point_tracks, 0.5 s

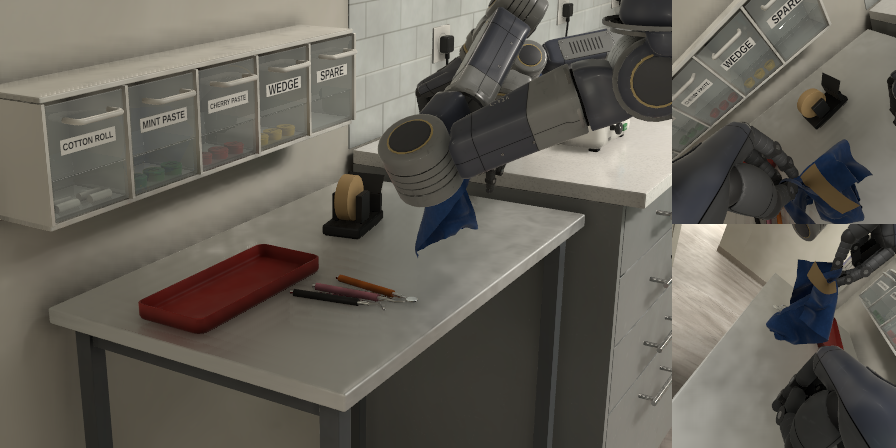R 264 -66 1780, -8 98 20, -60 12 -79, 0, tips 21 45 80, 17 47 124, 6 43 74, -10 40 66, -22 38 60. L 168 -129 1590, 0 95 31, 84 16 -51, 0, tips 17 -40 123, 24 -53 125, 4 -43 124, -10 -43 56, -22 -42 51. Base. Camera 1443, -1 -95 -31
0: (495.7, 114.9, 1.756)
1: (491.0, 183.9, 1.788)
2: (485.4, 185.0, 1.772)
3: (0.021, 0.045, 0.080)
4: (0.017, 0.047, 0.124)
5: (0.006, 0.043, 0.074)
6: (-0.010, 0.040, 0.066)
7: (-0.022, 0.038, 0.060)
10: (446.4, 60.9, 1.553)
11: (449.9, 139.7, 1.585)
12: (438.2, 138.1, 1.595)
13: (0.017, -0.040, 0.123)
14: (0.024, -0.053, 0.125)
15: (0.004, -0.043, 0.124)
16: (-0.010, -0.043, 0.056)
17: (-0.022, -0.042, 0.051)
base: (0.000, 0.000, 0.000)

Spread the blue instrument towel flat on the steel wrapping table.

0: (495.6, 115.2, 1.756)
1: (490.9, 184.2, 1.788)
2: (485.3, 185.3, 1.772)
3: (0.022, 0.045, 0.080)
4: (0.017, 0.048, 0.125)
5: (0.006, 0.043, 0.075)
7: (-0.022, 0.039, 0.060)
10: (445.9, 61.1, 1.553)
11: (449.6, 139.8, 1.585)
12: (437.9, 138.3, 1.595)
13: (0.017, -0.052, 0.119)
14: (0.022, -0.047, 0.122)
15: (0.005, -0.039, 0.121)
16: (-0.011, -0.043, 0.056)
17: (-0.021, -0.041, 0.051)
